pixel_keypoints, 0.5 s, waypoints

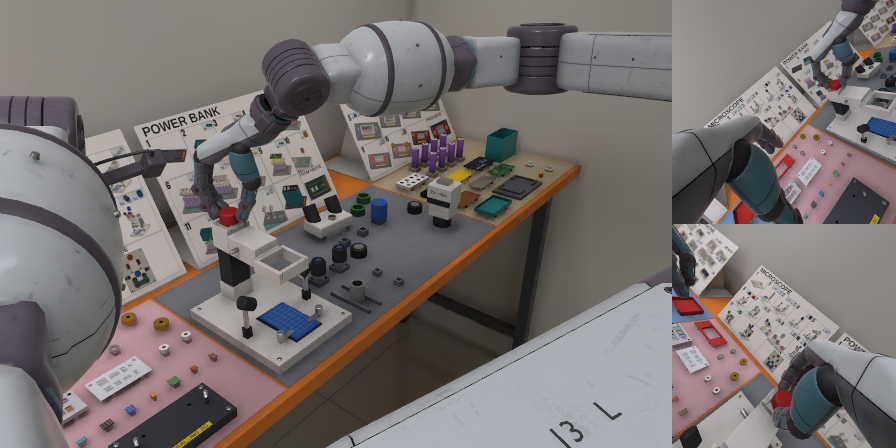R -175 -24 950, -1 89 46, -93 -17 32, 25, tips 21 36 152, 30 83 154, 5 80 154. L -290 78 682, 2 88 47, 48 40 -78, 119, tips 22 14 152, 30 -130 154, 6 -130 154. Base. Camera 608, -2 -88 -47

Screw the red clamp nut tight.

R386373496393483492390471505t500501500i500500500m500500500 L232461500 B500500500
